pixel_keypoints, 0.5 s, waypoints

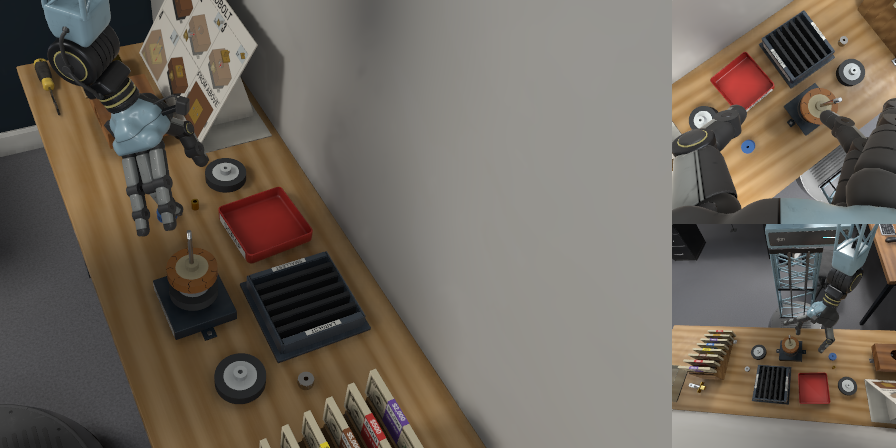R -263 -77 1271, 44 68 59, -21 71 -67, 102, tips 0 -64 176, 30 125 157, 0 61 178, -30 122 159. Camera 1944, 9 -67 -74

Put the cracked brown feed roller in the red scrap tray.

R313419471370467466330541463t500499500i500500500m500501500r500503497
